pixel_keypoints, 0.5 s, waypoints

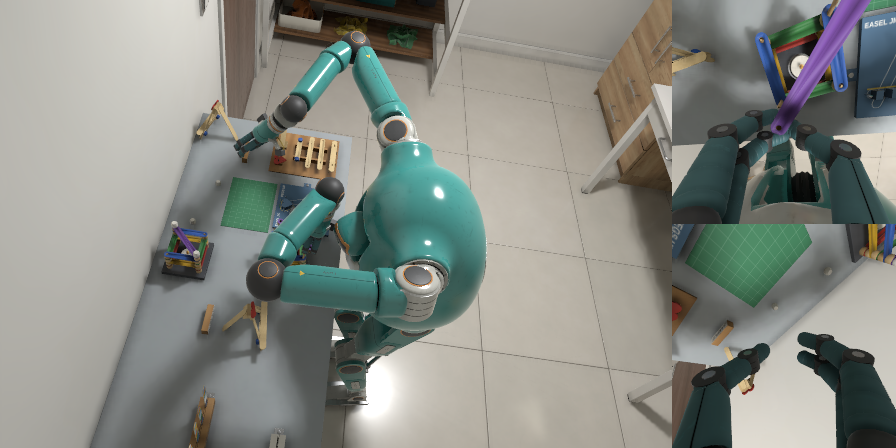R -266 -223 1600, -65 36 66, -58 33 -75, 30, tips 0 -24 145, 12 23 146, -12 22 146. L -70 64 1519, -23 62 75, 25 -70 66, 0, tips 0 9 143, 12 -12 146, -12 -1 144. Base. Camera 1421, 14 -57 -81

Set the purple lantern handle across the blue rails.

R433358500417383502403390498t500500500i500501500m500500500 L478493501471529501469537501t500480489i500528483m500500501 B500500500
